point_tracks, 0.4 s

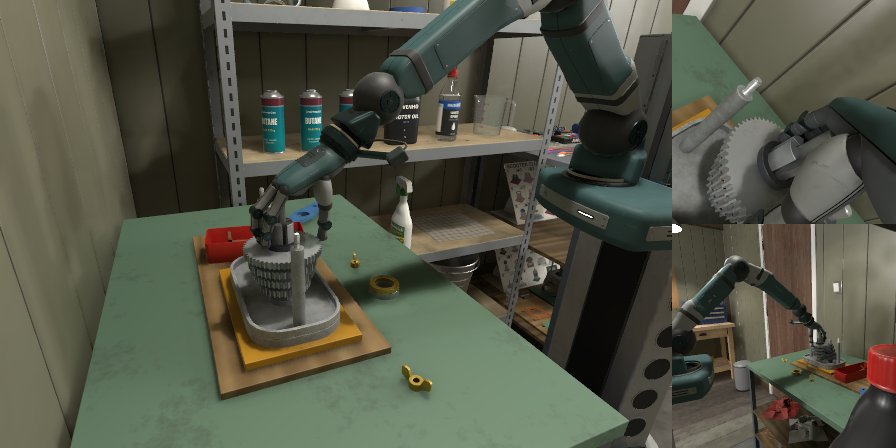R -63 16 608, -16 90 39, -87 6 -50, 81, tips 15 -1 125, 24 95 126, 6 95 126. Camera 1176, 1 -92 -38
0: (304.0, 156.9, 0.560)
1: (322.9, 231.5, 0.633)
2: (261.4, 236.5, 0.583)
3: (0.015, -0.001, 0.125)
4: (0.024, 0.095, 0.126)
5: (0.006, 0.095, 0.126)

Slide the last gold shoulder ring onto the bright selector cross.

0: (303.3, 109.3, 0.536)
1: (324.6, 192.5, 0.610)
2: (257.3, 194.4, 0.557)
3: (0.015, -0.003, 0.125)
4: (0.024, 0.098, 0.126)
5: (0.006, 0.098, 0.126)
